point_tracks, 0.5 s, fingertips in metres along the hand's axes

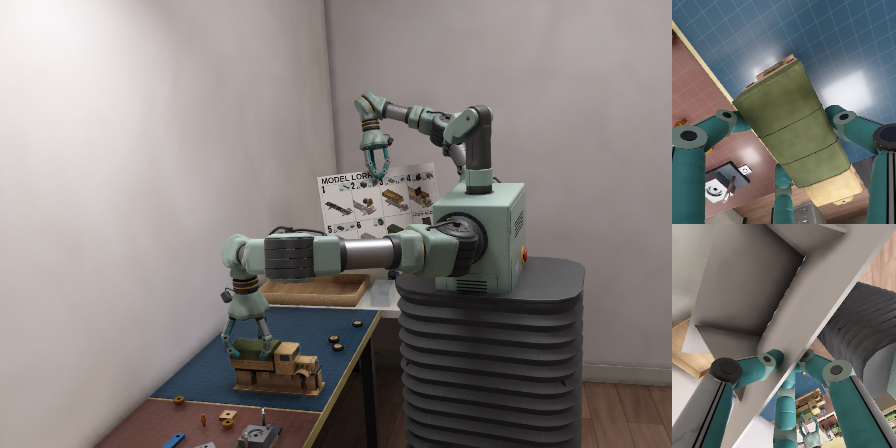R 141 -164 2009, 15 99 -2, 26 -6 -96, 0, tips 0 -8 146, 5 5 146, -5 5 146. L -196 298 1424, 7 97 22, 27 -23 93, 69, tips 0 50 147, 34 -20 146, -34 -20 146. Base. Camera 704, -8 -97 -23
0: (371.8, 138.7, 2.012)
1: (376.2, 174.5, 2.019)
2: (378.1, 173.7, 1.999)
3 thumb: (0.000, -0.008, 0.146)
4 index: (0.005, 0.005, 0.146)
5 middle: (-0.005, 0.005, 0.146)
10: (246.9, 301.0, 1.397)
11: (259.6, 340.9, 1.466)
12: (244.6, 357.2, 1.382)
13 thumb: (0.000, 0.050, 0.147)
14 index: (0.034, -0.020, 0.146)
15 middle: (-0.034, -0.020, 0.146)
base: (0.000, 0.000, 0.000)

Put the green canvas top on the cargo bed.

0: (371.5, 138.2, 2.011)
1: (374.6, 174.6, 2.031)
2: (379.1, 172.6, 1.986)
3 thumb: (0.000, 0.015, 0.130)
4 index: (-0.022, -0.013, 0.121)
5 middle: (0.021, -0.012, 0.123)
10: (246.8, 302.8, 1.399)
11: (261.7, 340.2, 1.480)
12: (242.1, 361.6, 1.371)
13 thumb: (0.000, 0.061, 0.146)
14 index: (0.047, -0.028, 0.147)
15 middle: (-0.048, -0.028, 0.147)
